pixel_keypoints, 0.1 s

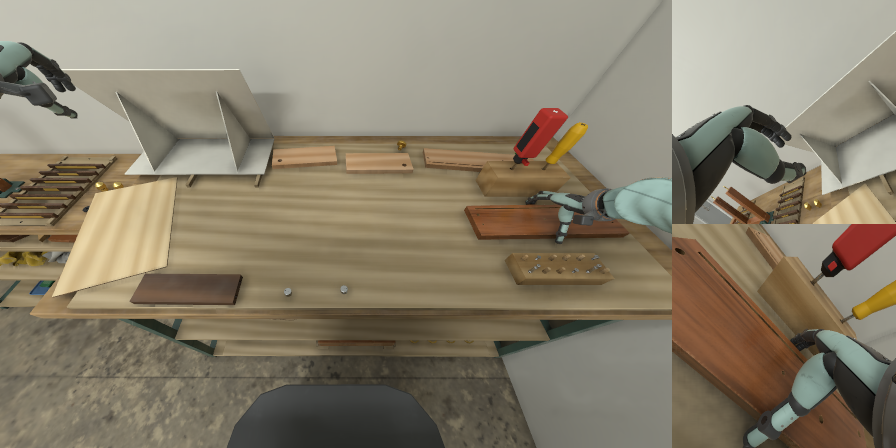R 530 -7 599, 0 62 78, -2 -78 62, 81, tips 13 -25 95, 18 103 95, 3 104 97. L -431 -201 372, -17 14 98, 27 96 -9, 34, tips 13 -16 105, 18 -62 105, 4 -63 105. Base. Head 0 42. Camera 483, 0 -62 -78

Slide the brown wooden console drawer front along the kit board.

R741443500t500500499i500500500m500500500 L134202502235336501228286502t500500500i500500500m500500500 B500500500
